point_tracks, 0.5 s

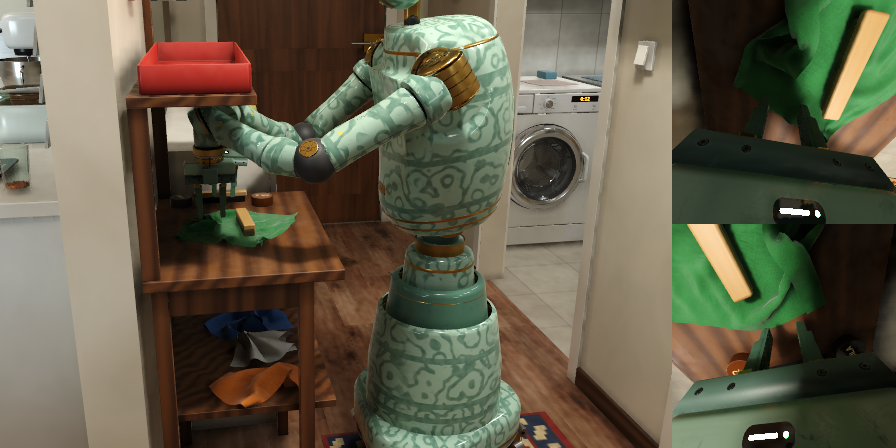R -284 -82 1784, -8 95 29, -99 -4 -16, 34. L -284 -27 1616, -1 95 32, 98 -5 19, 39. Base. Camera 1324, 0 -95 -31
0: (224.4, 143.7, 1.750)
1: (233.4, 191.0, 1.789)
2: (211.7, 190.1, 1.780)
10: (208.3, 159.8, 1.578)
11: (223.7, 210.4, 1.621)
12: (197.6, 211.6, 1.610)
base: (0.000, 0.000, 0.000)

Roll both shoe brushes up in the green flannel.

0: (245.8, 142.9, 1.754)
1: (255.7, 189.7, 1.795)
2: (234.2, 189.7, 1.783)
10: (224.4, 160.2, 1.579)
11: (241.3, 210.6, 1.624)
12: (211.8, 212.3, 1.610)
